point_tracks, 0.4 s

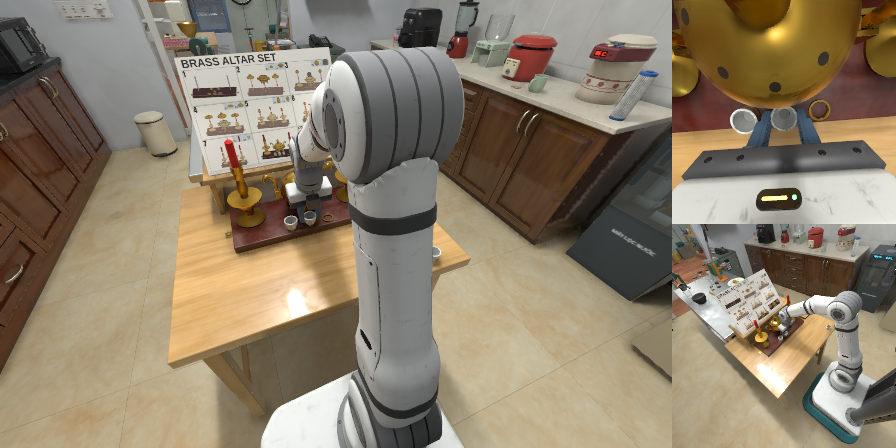R -75 -23 748, -6 61 79, 93 -24 26, 35. Base. Head -23 43. Camera 550, 0 -73 -68
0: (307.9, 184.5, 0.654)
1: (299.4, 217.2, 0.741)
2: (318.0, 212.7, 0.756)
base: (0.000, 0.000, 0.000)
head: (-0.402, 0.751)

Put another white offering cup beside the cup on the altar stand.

0: (307.9, 184.5, 0.654)
1: (296.8, 217.9, 0.740)
2: (320.4, 212.1, 0.758)
